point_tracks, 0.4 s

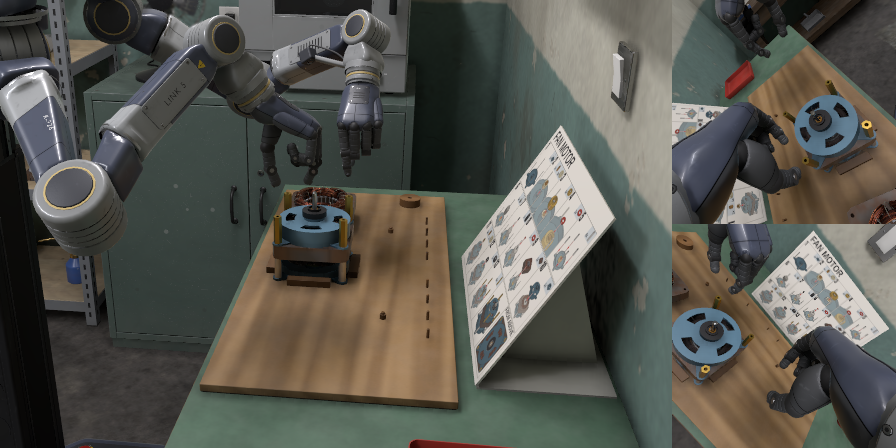R -64 -72 1221, -2 92 39, 98 -7 21, 22, tips 15 20 125, 15 69 126, 6 44 75, -10 40 66, -21 39 59. L 24 -105 1404, -1 92 39, 11 -39 91, 22, tips 15 -20 125, 15 -69 126, 6 -44 74, -10 -40 66, -21 -39 60. Base. Camera 643, 2 -92 -39
0: (292.5, 98.5, 1.175)
1: (279.2, 176.6, 1.217)
2: (306.1, 175.1, 1.225)
3: (0.015, 0.020, 0.125)
4: (0.015, 0.069, 0.126)
5: (0.006, 0.044, 0.075)
6: (-0.010, 0.040, 0.066)
7: (-0.021, 0.039, 0.059)
10: (349.9, 95.8, 1.357)
11: (349.5, 159.3, 1.423)
12: (347.3, 166.9, 1.385)
13: (0.015, -0.020, 0.125)
14: (0.015, -0.069, 0.126)
15: (0.006, -0.044, 0.074)
16: (-0.010, -0.040, 0.066)
17: (-0.021, -0.039, 0.060)
base: (0.000, 0.000, 0.000)

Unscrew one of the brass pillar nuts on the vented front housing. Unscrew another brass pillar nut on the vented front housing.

0: (278.7, 115.9, 1.252)
1: (271.8, 188.9, 1.295)
2: (287.1, 186.9, 1.304)
3: (0.016, 0.034, 0.122)
4: (0.016, 0.059, 0.124)
5: (0.006, 0.044, 0.074)
6: (-0.010, 0.041, 0.066)
10: (350.2, 104.2, 1.364)
11: (349.4, 169.0, 1.420)
12: (348.4, 172.8, 1.402)
13: (0.017, -0.041, 0.120)
14: (0.018, -0.049, 0.119)
15: (0.006, -0.043, 0.072)
16: (-0.010, -0.040, 0.065)
17: (-0.021, -0.039, 0.059)
